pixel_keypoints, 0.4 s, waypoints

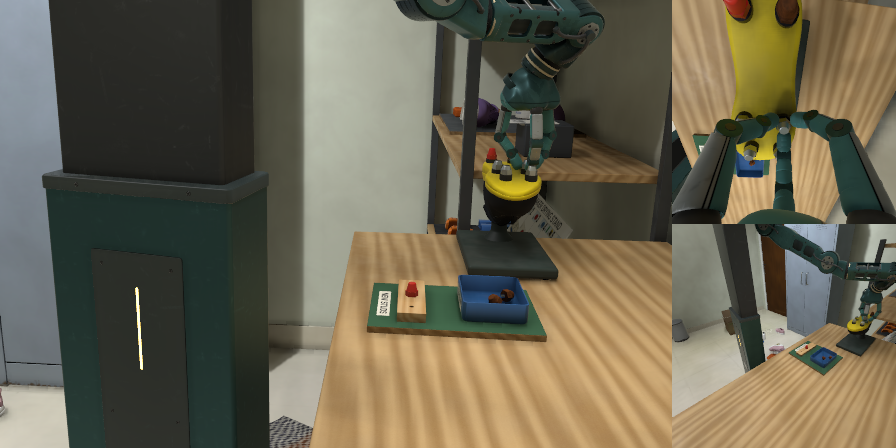R 332 -108 1228, 3 96 27, 87 11 -48, 17, tips 0 -16 152, 15 9 152, -14 8 152. Base. Camera 1207, 1 -97 -25

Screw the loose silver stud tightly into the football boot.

R693303500684405503696409495t500499500i497498500m500500499 B500500500
